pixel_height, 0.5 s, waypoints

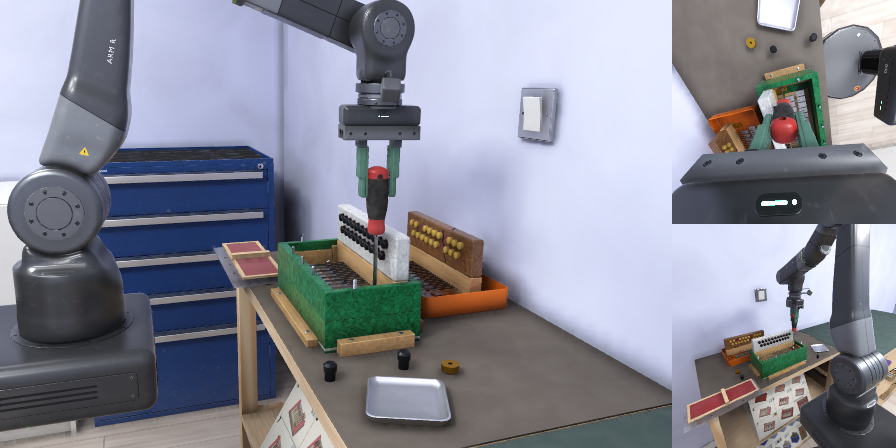R 63 149 862, 0 100 1, -98 0 -17, 31. Base. Camera 387, 0 23 97, 100 -1 0

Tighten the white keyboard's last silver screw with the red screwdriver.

R376188238500379500491
